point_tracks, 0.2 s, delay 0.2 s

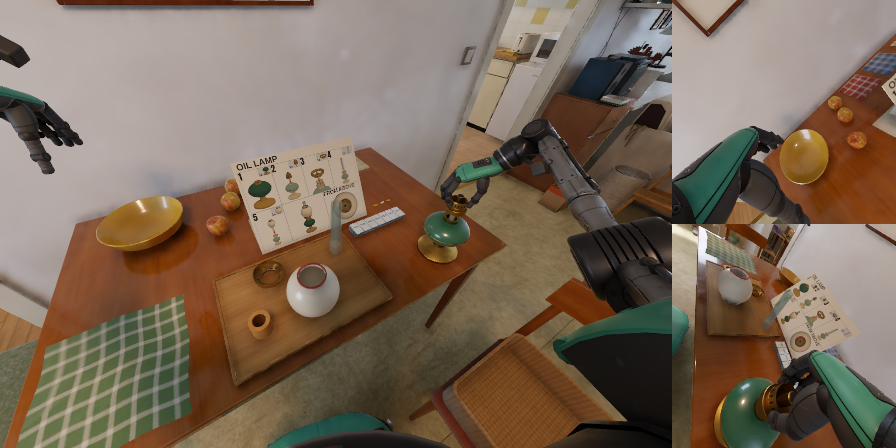R 347 -61 665, -1 72 69, -97 -18 18, 39, tips 15 19 124, 21 70 125, 4 75 125, -12 68 122, -28 70 109. L -535 -139 458, -1 72 70, 34 66 -67, 96, tips 15 12 123, 21 -106 124, 4 -106 125, -13 -107 122, -28 -104 102. Base. Head -15 41. Camera 627, 1 -72 -70
0: (476.0, 163.2, 0.582)
1: (469.1, 203.1, 0.660)
2: (447.1, 199.7, 0.670)
3: (0.015, 0.019, 0.124)
4: (0.021, 0.070, 0.125)
5: (0.004, 0.075, 0.125)
6: (-0.012, 0.068, 0.122)
7: (-0.028, 0.070, 0.109)
10: (-0.7, 81.2, 0.374)
11: (45.3, 166.2, 0.419)
12: (72.1, 139.0, 0.497)
13: (0.015, 0.012, 0.123)
14: (0.021, -0.106, 0.124)
15: (0.004, -0.106, 0.125)
16: (-0.013, -0.107, 0.122)
17: (-0.028, -0.104, 0.102)
base: (0.000, 0.000, 0.000)
head: (-0.263, 0.715)

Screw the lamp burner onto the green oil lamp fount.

0: (472.1, 171.4, 0.598)
1: (463.0, 208.9, 0.677)
2: (447.0, 206.4, 0.685)
3: (0.015, 0.040, 0.120)
4: (0.020, 0.063, 0.123)
5: (0.004, 0.066, 0.122)
6: (-0.012, 0.065, 0.121)
10: (-0.8, 81.2, 0.374)
11: (45.2, 166.2, 0.419)
12: (72.0, 139.0, 0.497)
